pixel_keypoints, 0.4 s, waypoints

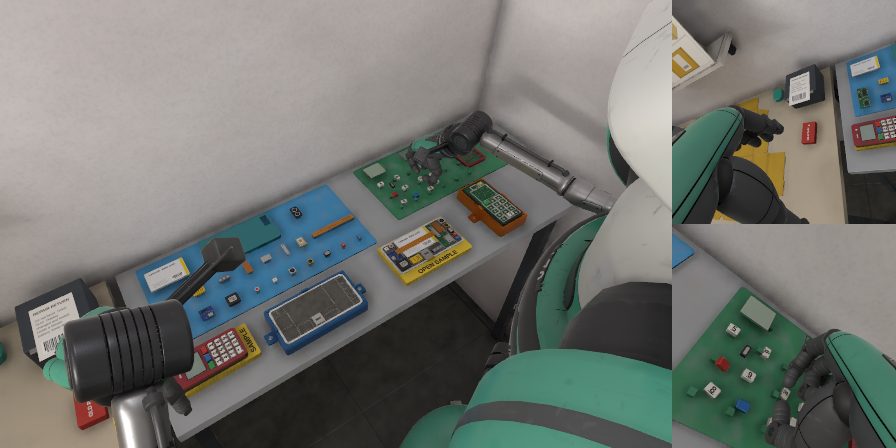R 197 -107 1110, 4 66 75, -50 -64 58, 6, tips 18 32 106, 18 62 108, 6 44 74, -10 40 65, -21 39 59. L -202 155 501, 3 66 75, 83 40 -39, 96, tips 15 12 123, 21 -106 124, 4 -106 125, -12 -107 122, -28 -104 102. Base. Camera 812, -3 -66 -75

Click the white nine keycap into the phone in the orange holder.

R575376512575441510567430513t499500501i500500499m500500499r500500500l500500500 L258633499 B500500500
